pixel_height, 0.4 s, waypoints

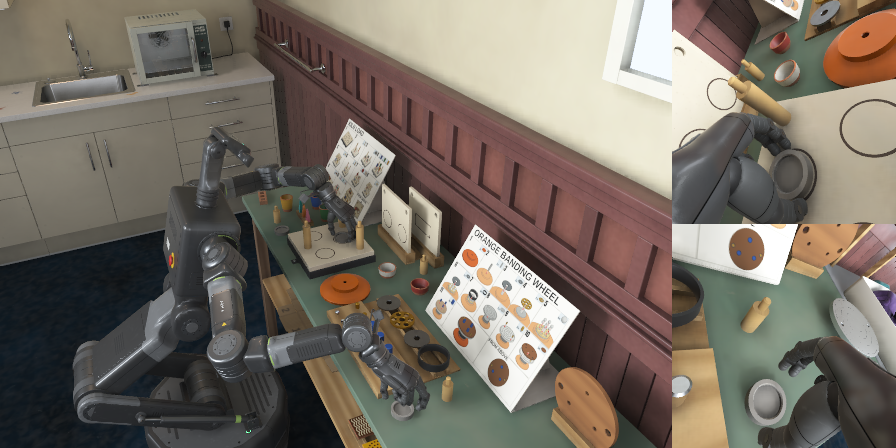R 115 1076 981, 0 100 0, 94 0 -35, 69, tips 15 5 124, 24 88 125, 6 89 125, -10 41 66, -22 40 59. L -24 1059 1710, 1 100 3, -84 -1 54, 58, tips 15 -10 124, 24 -84 125, 6 -84 125, -10 -42 59, -22 -41 53. Base. Camera 1120, -2 51 86, 100 4 0

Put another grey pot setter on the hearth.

R401398045500500500501t500500500i500500500m500500500r500500500l500500500 L340230078500501500507t500505500i500497500m500496500r500502505l500501505 B500500500
